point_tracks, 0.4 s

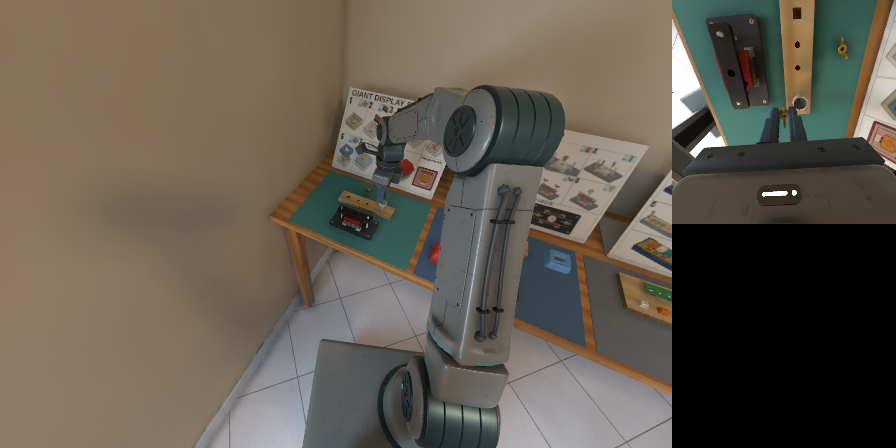R 145 -87 787, 0 65 76, 45 -68 58, 13. Base. Camera 635, 0 -65 -76
0: (386.4, 164.3, 0.696)
1: (378.6, 198.9, 0.777)
2: (382.2, 192.6, 0.797)
base: (0.000, 0.000, 0.000)

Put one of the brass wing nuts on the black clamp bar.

0: (376.6, 179.7, 0.657)
1: (370.2, 213.2, 0.742)
2: (372.7, 208.9, 0.754)
